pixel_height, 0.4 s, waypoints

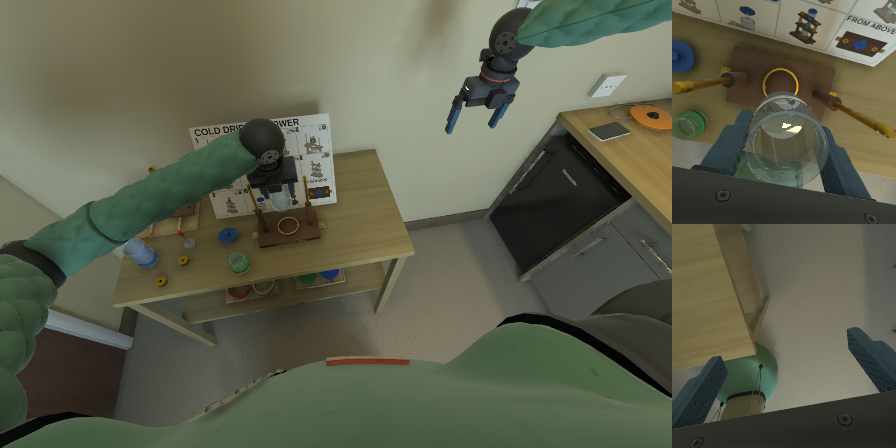R 348 468 608, 0 100 0, 98 0 19, 110. L -152 580 480, -3 98 19, 98 -1 19, 56. Base. Camera 807, 0 84 55, 100 0 0

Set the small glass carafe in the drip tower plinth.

R470124339 L282207137501500501490
